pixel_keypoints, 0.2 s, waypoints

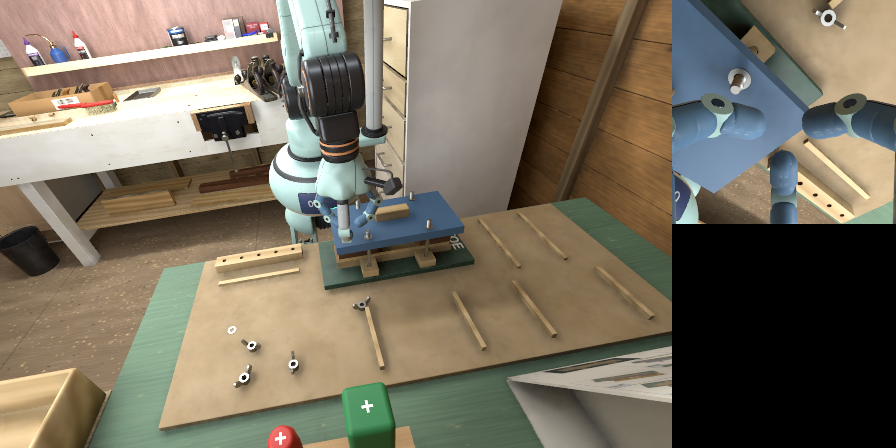R 24 10 584, 11 79 61, -90 34 -27, 26, tips 0 -21 133, 18 10 133, -18 10 133. Base. Camera 522, -11 -79 -61

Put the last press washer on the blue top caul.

R478445495498523495478534497t500500500i500500500m500500500 B500500500
